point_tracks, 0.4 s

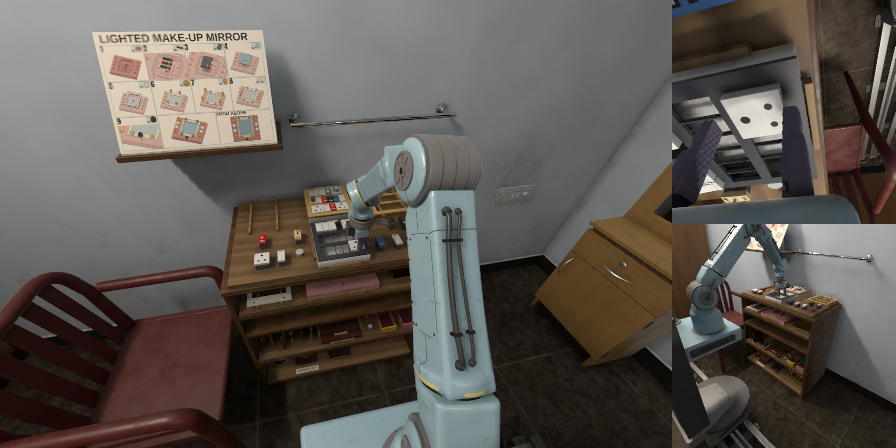R 74 66 823, 0 77 64, 20 63 -75, 53. Base. Head -11 40. Camera 1437, 0 -77 -64
0: (361.0, 213.9, 0.747)
1: (355.5, 236.5, 0.851)
2: (361.7, 252.4, 0.796)
base: (0.000, 0.000, 0.000)
head: (-0.187, 0.694)

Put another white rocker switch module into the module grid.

0: (387.1, 207.0, 0.757)
1: (378.5, 230.0, 0.861)
2: (386.3, 245.4, 0.806)
head: (-0.189, 0.694)
